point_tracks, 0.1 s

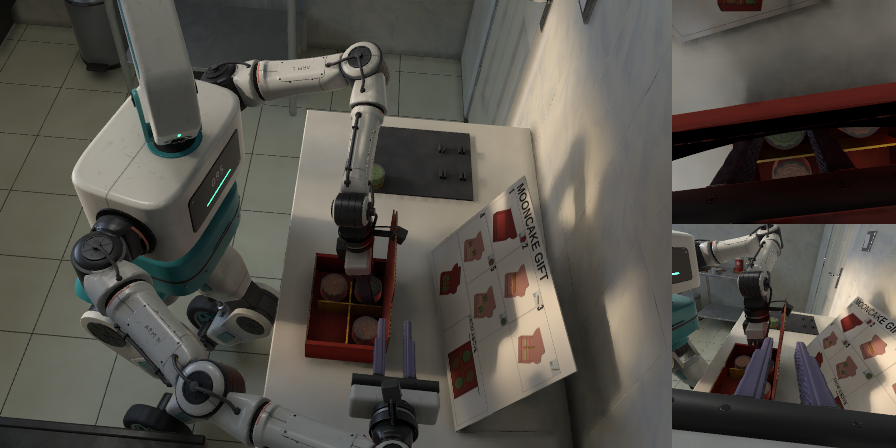R 96 173 1111, 7 -60 79, 100 9 -2, 30. L 70 134 1441, 16 62 77, -8 78 -61, 56. Base. Camera 1256, 4 -61 -79
0: (393.0, 386.8, 1.015)
1: (378.2, 327.1, 1.111)
2: (408.6, 330.0, 1.110)
10: (360.5, 253.1, 1.348)
11: (366.9, 301.3, 1.417)
12: (368.7, 271.3, 1.464)
base: (0.000, 0.000, 0.000)

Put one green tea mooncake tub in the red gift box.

0: (393.0, 387.1, 1.015)
1: (378.2, 327.4, 1.111)
2: (408.6, 330.3, 1.110)
10: (360.2, 254.5, 1.352)
11: (366.5, 305.6, 1.416)
12: (368.7, 269.7, 1.472)
